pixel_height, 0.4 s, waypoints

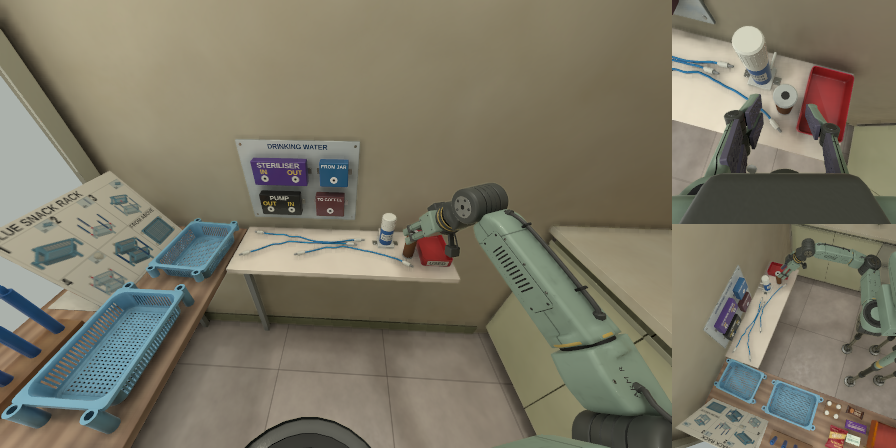R 242 435 510, -11 81 58, 98 -1 20, 56. Base. Head -16 38. Camera 555, 0 61 79, 100 0 0

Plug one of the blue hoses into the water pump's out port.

R406232135495478494500 B500500500
